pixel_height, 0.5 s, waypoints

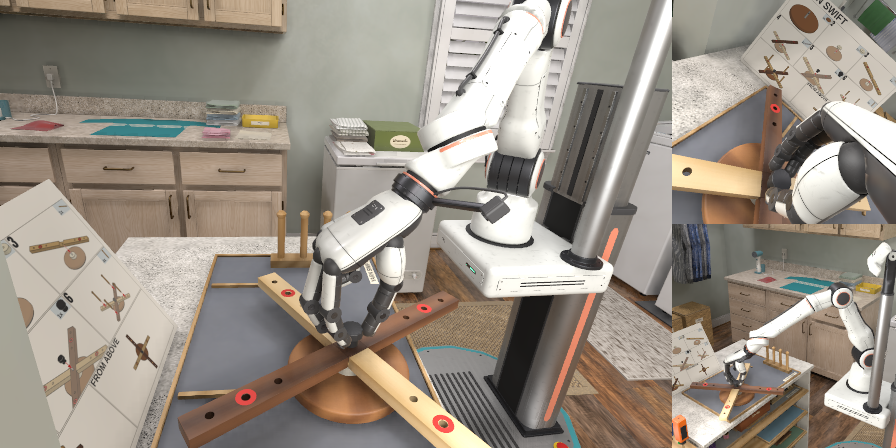R 45 348 461, 0 100 -1, -95 0 -32, 22, tips 22 43 176, 35 84 178, 8 88 178, -14 60 80, -31 59 73. Camera 448, 2 39 92, 100 -6 0

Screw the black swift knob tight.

R351325100501600500485t504530490i496484494m500484493r500500500l501500500
